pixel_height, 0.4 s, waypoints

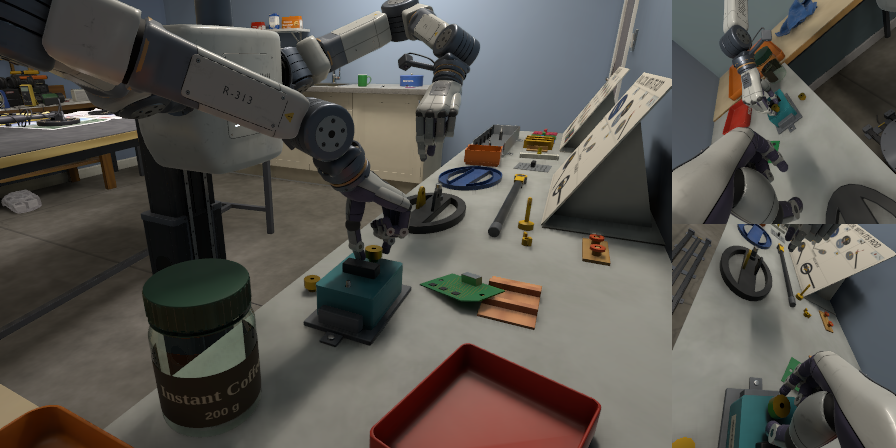R 56 274 611, 0 100 0, 83 0 55, 20, tips 15 22 125, 16 71 125, 7 44 74, -10 41 66, -22 39 59. L 182 174 865, 0 100 0, 47 0 88, 20, tips 15 -22 124, 15 -71 126, 6 -44 74, -10 -40 66, -22 -39 60. Camera 354, 0 35 93, 100 1 0

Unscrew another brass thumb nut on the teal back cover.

R372248079500560501501t500499500i500500500m500500500r500500499l500500500 L426151180500500500499t500500500i499500500m500500500r500500500l501500500
